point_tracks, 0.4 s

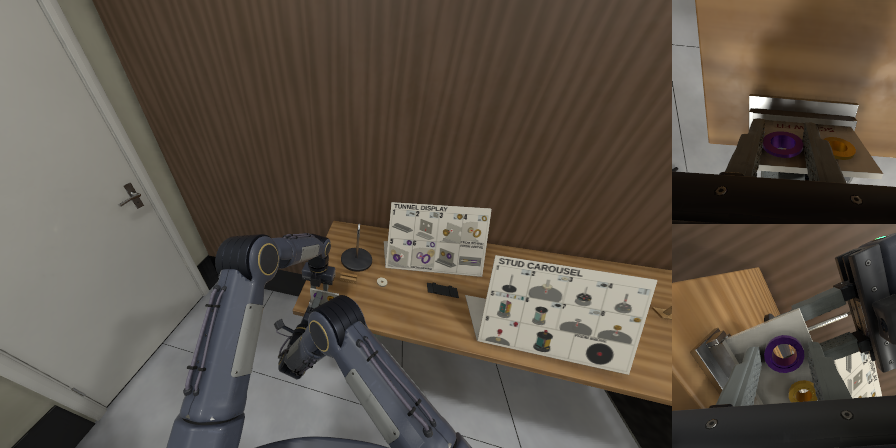R -69 277 828, 24 -57 79, 30 -72 -62, 42. L -62 255 851, -1 83 56, 97 14 -20, 34. Base. Camera 774, 0 -81 -59
0: (304.9, 328.3, 0.734)
1: (314.2, 302.1, 0.847)
2: (318.4, 293.5, 0.809)
10: (317.6, 267.6, 0.784)
11: (325.7, 291.7, 0.845)
12: (312.0, 288.8, 0.856)
base: (0.000, 0.000, 0.000)

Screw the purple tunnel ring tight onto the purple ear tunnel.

0: (304.7, 328.8, 0.734)
1: (320.3, 303.4, 0.840)
2: (311.6, 292.8, 0.815)
10: (317.7, 267.5, 0.783)
11: (321.4, 290.7, 0.849)
12: (316.3, 289.6, 0.853)
